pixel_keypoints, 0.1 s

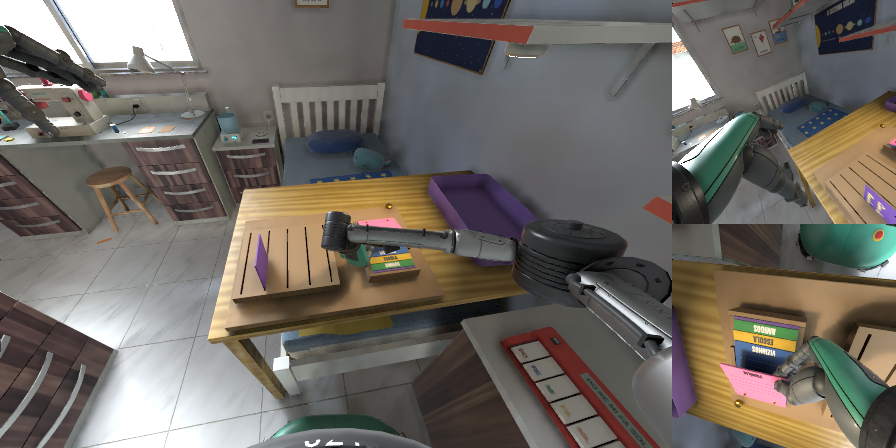R 97 46 621, 44 -35 83, -1 92 39, 0, tips 15 38 124, 24 49 125, 6 50 125, -10 44 56, -22 42 50. L -401 -185 341, 41 46 79, -4 87 -49, 96, tips 15 12 123, 21 -106 124, 4 -106 125, -13 -107 122, -28 -104 102. Base. Head -2 41. Camera 555, 0 -73 -69

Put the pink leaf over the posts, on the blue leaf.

R518550493534517499534527497t500499500i500501500m500500500r500500500l500500500 Lt500500500i500500500m500500500 B500500500
